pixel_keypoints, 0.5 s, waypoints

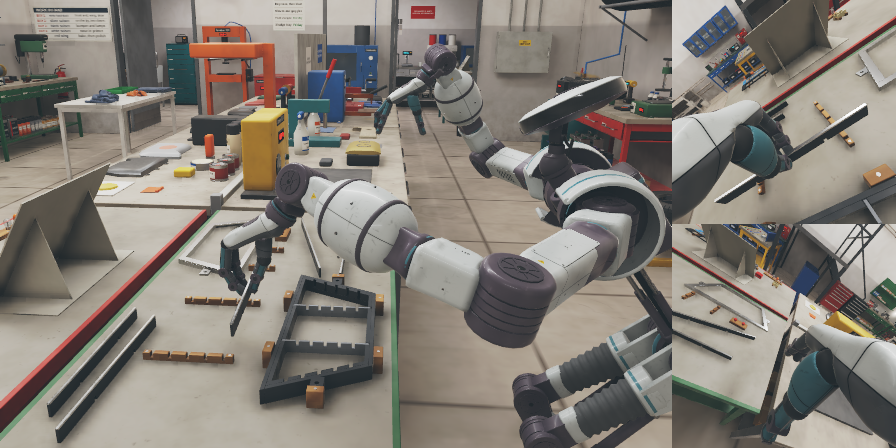R 212 -311 1909, 0 95 31, -99 -6 16, 119, tips 21 -14 152, 30 130 154, 6 130 155. L -184 127 1219, -3 95 31, 100 5 -6, 0, tips 21 -49 154, 33 -70 154, 9 -69 155. Base. Camera 1489, 0 -95 -31

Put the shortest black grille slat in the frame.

R565302500584359500542357500t500500500i500500500 L509514488513596489503595489t502485495i499507498m499509496 B500500500
